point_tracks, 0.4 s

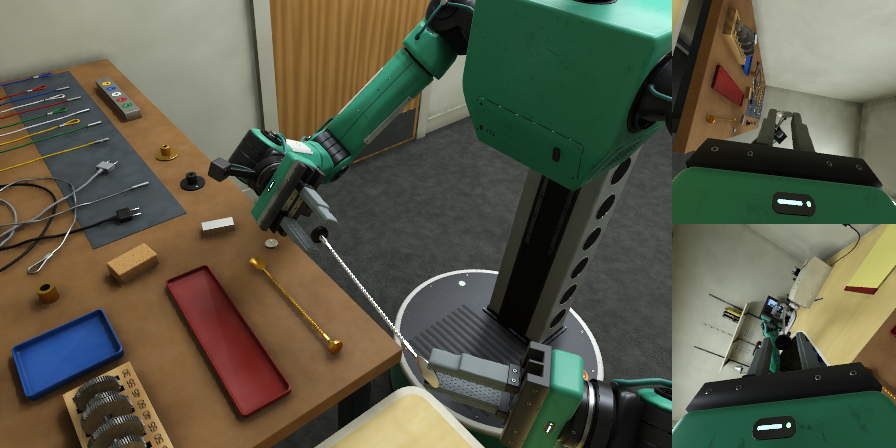R -24 12 680, 49 56 -67, -54 79 27, 36. L 104 148 516, -94 -22 26, 0 -76 -64, 23. Camera 651, 1 -77 -64
0: (279.1, 185.3, 0.760)
1: (328.0, 214.8, 0.672)
2: (305.4, 248.4, 0.688)
10: (564.5, 408.4, 0.484)
11: (441.1, 357.7, 0.502)
12: (435.5, 382.4, 0.529)

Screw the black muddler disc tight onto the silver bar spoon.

0: (279.0, 184.9, 0.760)
1: (335.2, 224.6, 0.690)
2: (297.4, 238.2, 0.669)
10: (564.2, 408.2, 0.485)
11: (439.4, 364.1, 0.509)
12: (436.7, 375.9, 0.522)
